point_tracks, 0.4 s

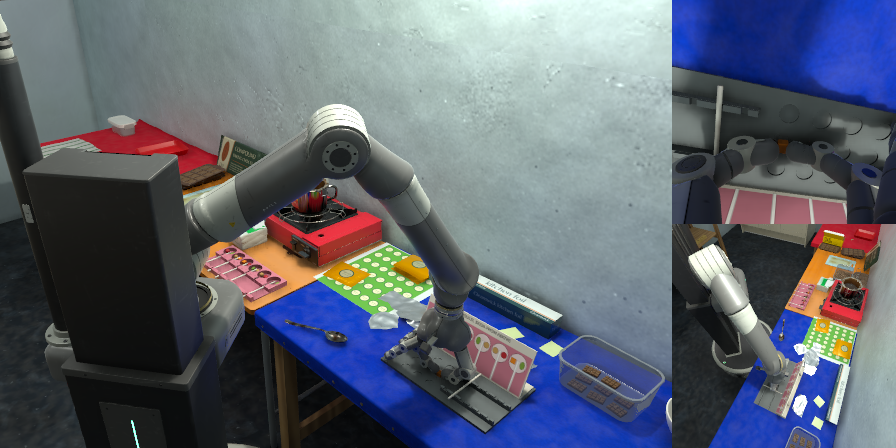R 236 341 1306, -1 88 48, -77 -32 55, 6, tips 0 -17 157, 30 119 162, 0 12 159, -30 119 162. Base. Camera 917, -1 -89 -46
0: (444.1, 331.4, 1.248)
1: (443.5, 375.3, 1.298)
2: (433.5, 369.9, 1.313)
3: (0.000, -0.017, 0.157)
4: (0.030, 0.119, 0.162)
5: (0.000, 0.012, 0.159)
6: (-0.030, 0.119, 0.162)
base: (0.000, 0.000, 0.000)

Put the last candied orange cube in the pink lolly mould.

0: (444.3, 329.9, 1.246)
1: (442.5, 373.3, 1.298)
2: (434.9, 369.3, 1.309)
3: (0.000, -0.011, 0.154)
4: (0.030, 0.107, 0.170)
5: (0.000, 0.003, 0.155)
6: (-0.030, 0.106, 0.170)
